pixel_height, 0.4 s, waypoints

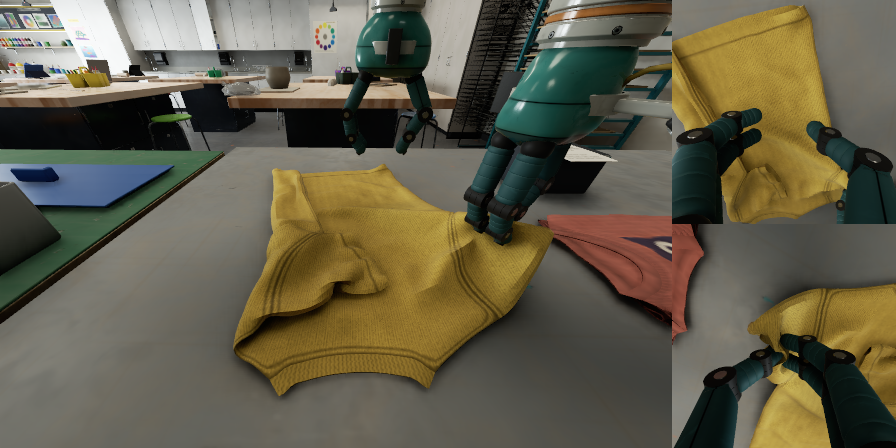R 170 136 194, 1 100 1, -88 1 -48, 0, tips 0 -9 145, 12 4 147, -12 4 147. L 70 96 357, 1 100 7, 99 0 -17, 45, tips 0 32 146, 12 -30 147, -12 -31 146. Base. Head 0 35. Camera 198, 0 57 82, 100 0 0

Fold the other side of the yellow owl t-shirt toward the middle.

R486210080504509498500t500529483i500480488m500479488 L391145096501497500499t500500500i500500500m500500500 B500500500
